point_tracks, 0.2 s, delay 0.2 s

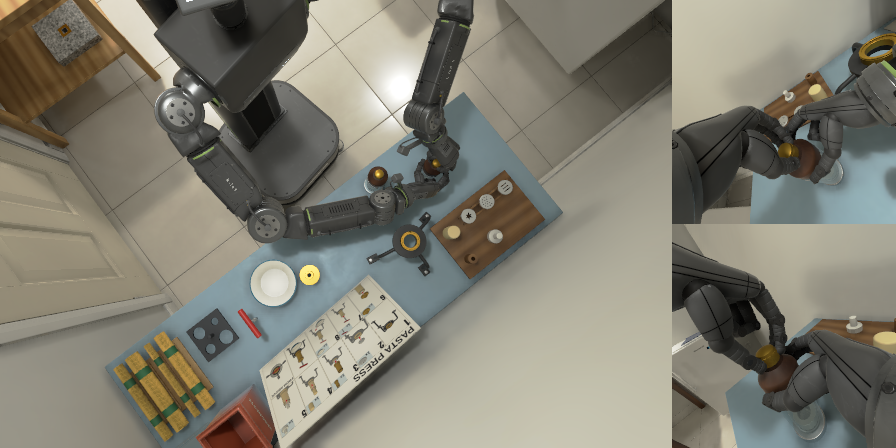R 265 -157 1149, 32 -81 49, 94 35 -3, 47, tips 14 10 104, 21 68 106, 6 70 105, -8 37 47, -19 35 42. L 265 -160 1109, -1 7 100, -81 -58 3, 16, tips 14 -25 105, 20 -53 105, 6 -54 105, -8 -33 53, -18 -33 48. Base. Camera 1255, 0 -9 -100
0: (422.9, 200.1, 1.090)
1: (420.7, 161.3, 1.150)
2: (443.8, 169.8, 1.148)
3: (0.014, 0.010, 0.104)
4: (0.021, 0.068, 0.106)
5: (0.006, 0.070, 0.105)
6: (-0.008, 0.037, 0.047)
7: (-0.019, 0.035, 0.042)
10: (448.1, 151.2, 0.990)
11: (429.8, 158.3, 1.110)
12: (441.1, 166.3, 1.109)
13: (0.014, -0.025, 0.105)
14: (0.020, -0.053, 0.105)
15: (0.006, -0.054, 0.105)
16: (-0.008, -0.033, 0.053)
17: (-0.018, -0.033, 0.048)
base: (0.000, 0.000, 0.000)

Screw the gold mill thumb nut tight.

0: (422.8, 200.2, 1.092)
1: (423.2, 162.5, 1.152)
2: (440.9, 168.9, 1.151)
3: (0.015, 0.050, 0.091)
4: (0.019, 0.048, 0.102)
5: (0.005, 0.049, 0.099)
6: (-0.008, 0.037, 0.046)
10: (447.8, 150.5, 0.990)
11: (435.1, 158.0, 1.110)
12: (435.7, 165.9, 1.108)
13: (0.014, -0.045, 0.097)
14: (0.018, -0.045, 0.102)
15: (0.005, -0.042, 0.100)
16: (-0.008, -0.033, 0.050)
17: (-0.018, -0.034, 0.045)
